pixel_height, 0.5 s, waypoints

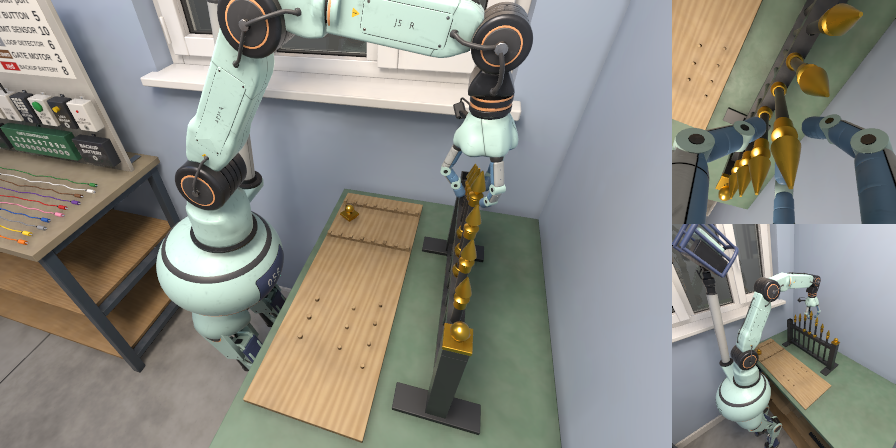R 230 403 522, 7 100 -2, 95 -8 -30, 38, tips 0 -27 147, 23 13 146, -23 13 146. Base. Camera 787, -3 67 74, 100 5 0

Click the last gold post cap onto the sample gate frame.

R481171423499500500499t500500500i500499500m500500500 B500500500
